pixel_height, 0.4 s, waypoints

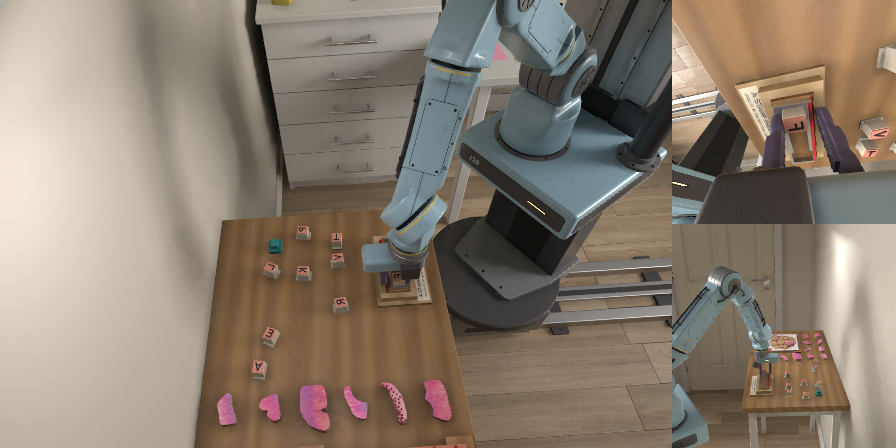R 95 759 460, 0 100 0, -100 0 -5, 32. Base. Camera 809, -3 79 61, 100 4 0

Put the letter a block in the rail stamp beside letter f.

R396272077504490501500 B500500500
